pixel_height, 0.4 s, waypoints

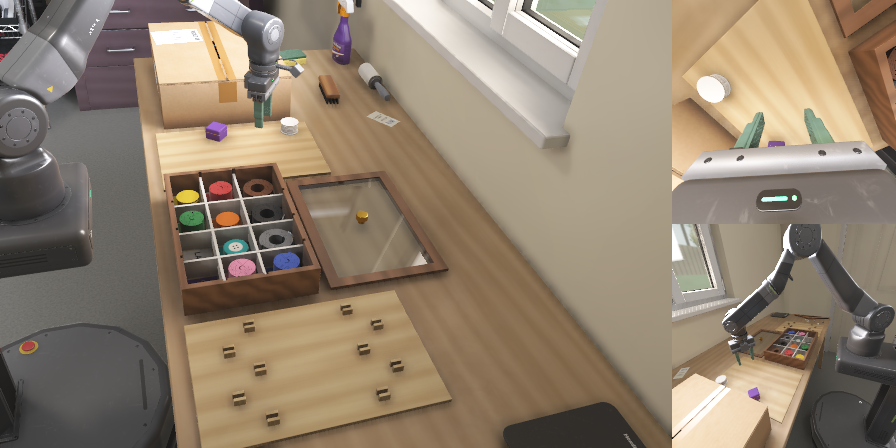R -129 740 1362, 0 100 -1, -22 -1 -98, 58. Base. Camera 853, 5 62 78, 100 -8 0

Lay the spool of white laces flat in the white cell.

R291097110501500500500 B500500500
